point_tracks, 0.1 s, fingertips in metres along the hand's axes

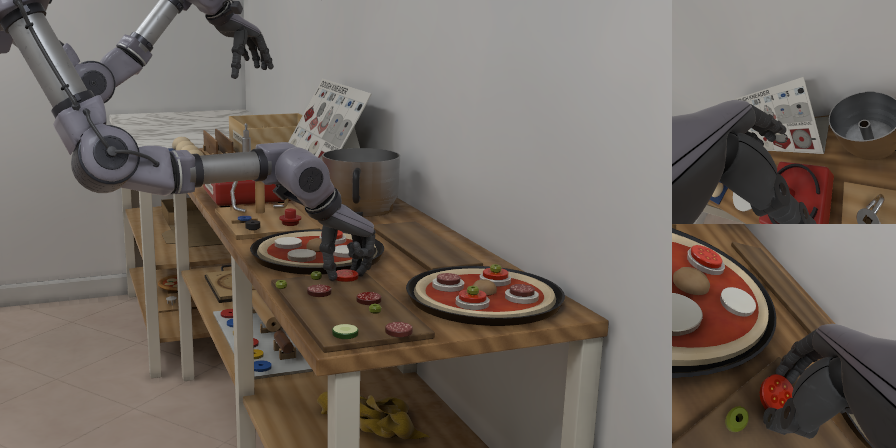R 17 84 1552, 0 97 26, 79 -16 59, 39, tips 15 19 125, 23 74 126, 5 73 126, -11 40 66, -27 38 60. L -197 -360 1976, 12 94 31, -55 32 -77, 96, tips 15 12 123, 26 -105 124, 5 -106 125, -16 -106 122, -40 -102 103. Base. Camera 512, 0 -97 -26
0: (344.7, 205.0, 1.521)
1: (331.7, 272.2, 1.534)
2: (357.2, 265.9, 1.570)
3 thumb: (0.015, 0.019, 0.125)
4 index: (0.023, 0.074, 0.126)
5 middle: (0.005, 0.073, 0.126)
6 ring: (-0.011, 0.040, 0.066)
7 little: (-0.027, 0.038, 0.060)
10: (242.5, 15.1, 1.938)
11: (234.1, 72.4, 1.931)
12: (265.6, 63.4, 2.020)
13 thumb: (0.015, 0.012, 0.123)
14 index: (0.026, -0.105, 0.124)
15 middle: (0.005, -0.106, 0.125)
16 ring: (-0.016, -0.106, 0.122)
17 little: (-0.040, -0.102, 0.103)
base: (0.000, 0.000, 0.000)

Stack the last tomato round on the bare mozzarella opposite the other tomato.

0: (344.3, 205.8, 1.521)
1: (334.3, 272.1, 1.538)
2: (353.6, 267.4, 1.565)
3 thumb: (0.015, 0.024, 0.124)
4 index: (0.023, 0.073, 0.126)
5 middle: (0.005, 0.071, 0.125)
6 ring: (-0.011, 0.040, 0.065)
7 little: (-0.027, 0.038, 0.059)
10: (242.4, 15.1, 1.939)
11: (234.0, 72.5, 1.931)
12: (265.5, 63.4, 2.021)
